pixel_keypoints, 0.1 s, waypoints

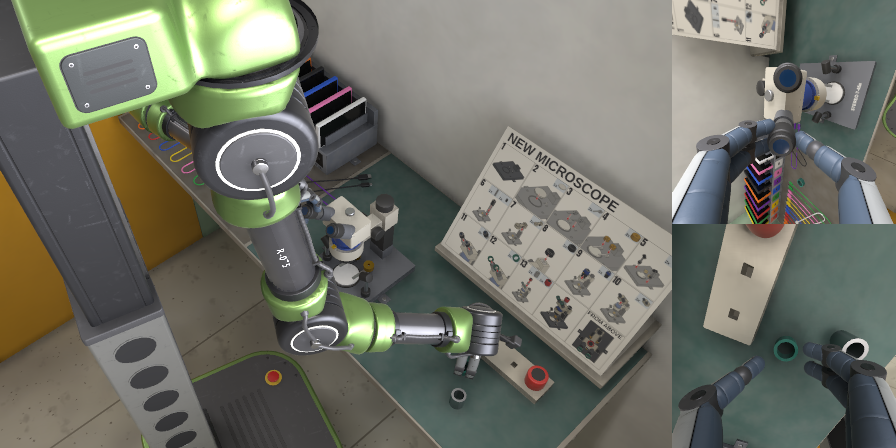R 269 270 1344, 1 63 78, -32 74 -59, 41, tips 0 -30 145, 12 29 146, -12 29 146. L -56 -23 1288, 57 4 82, -50 80 31, 20, tips 0 18 144, 12 -18 146, -12 -19 146. Base. Camera 1991, 0 -63 -78

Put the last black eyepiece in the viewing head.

R639651500633678499627713501t500500500i500500500m500500500 L432477503469489502475474505t500486494i500511496m500513495 B500500500
